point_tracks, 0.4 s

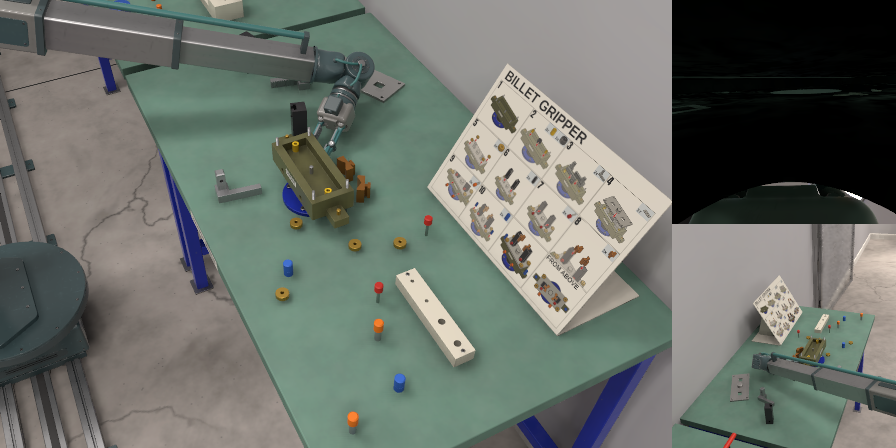R -42 -148 1521, -39 87 -31, 91 30 -28, 21. Base. Camera 1027, 0 -69 -73
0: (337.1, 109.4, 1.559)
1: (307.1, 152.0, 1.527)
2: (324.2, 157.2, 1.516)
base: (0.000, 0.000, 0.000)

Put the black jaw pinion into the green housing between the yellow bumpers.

0: (346.6, 95.7, 1.584)
1: (324.4, 139.8, 1.547)
2: (337.9, 142.7, 1.540)
